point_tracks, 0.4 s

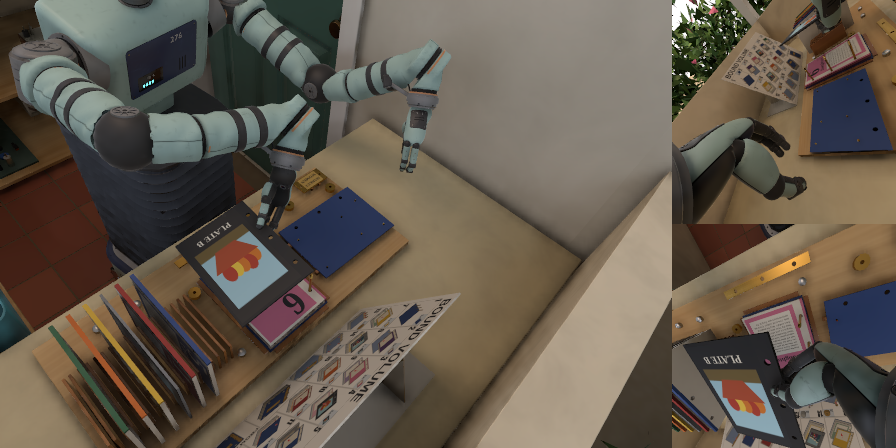R -136 3 845, -32 82 -48, 7 52 85, 0, tips 13 35 103, 17 44 105, 4 44 105. L 150 -142 1016, -10 61 78, 7 -78 62, 39, tips 12 -14 104, 18 -65 105, 4 -65 106. Base. Camera 858, 10 -61 -78
0: (284.9, 174.1, 0.902)
1: (259.3, 221.9, 0.836)
2: (261.6, 227.6, 0.853)
3: (0.013, 0.035, 0.103)
4: (0.017, 0.044, 0.105)
5: (0.004, 0.044, 0.105)
10: (416.8, 114.1, 0.922)
11: (403.3, 148.6, 1.034)
12: (404.0, 167.4, 0.997)
13: (0.012, -0.014, 0.104)
14: (0.018, -0.065, 0.105)
15: (0.004, -0.065, 0.106)
base: (0.000, 0.000, 0.000)

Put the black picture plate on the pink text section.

0: (298.0, 189.4, 0.982)
1: (276.0, 229.7, 0.904)
2: (276.9, 235.8, 0.920)
3: (0.020, 0.075, 0.073)
4: (0.015, 0.015, 0.084)
5: (0.004, 0.028, 0.094)
10: (417.1, 113.8, 0.922)
11: (403.6, 148.3, 1.035)
12: (404.2, 167.1, 0.998)
13: (0.012, -0.013, 0.104)
14: (0.018, -0.066, 0.105)
15: (0.004, -0.066, 0.106)
